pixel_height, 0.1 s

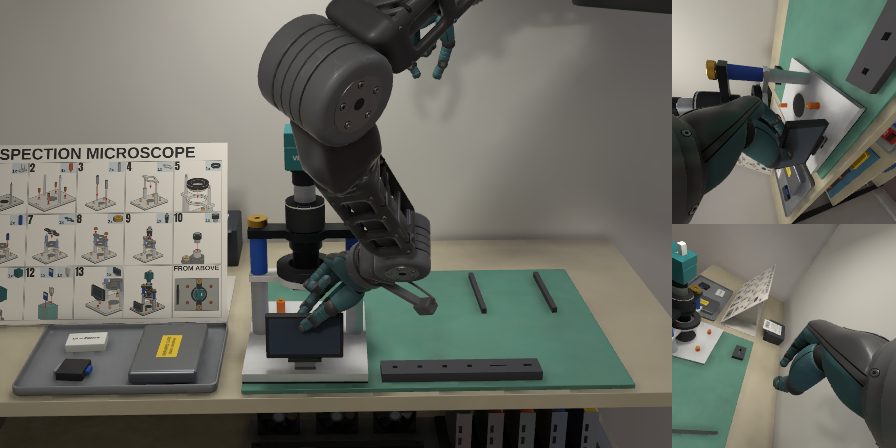R 150 324 1609, -1 100 0, -97 -1 25, 9, tips 15 29 124, 15 64 125, 7 43 74, -10 40 66. L -43 600 1231, -70 71 0, -3 -2 -100, 7, tips 15 -36 124, 23 -58 125, 6 -57 125, -10 -43 56. Base. Camera 701, 0 35 94, 100 1 0

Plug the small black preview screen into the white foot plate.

R426070378500500500501t500500500i500500500m500501500r500500500 L308322096500501500493t502481493i499509497m499509495r500500500 B500500500
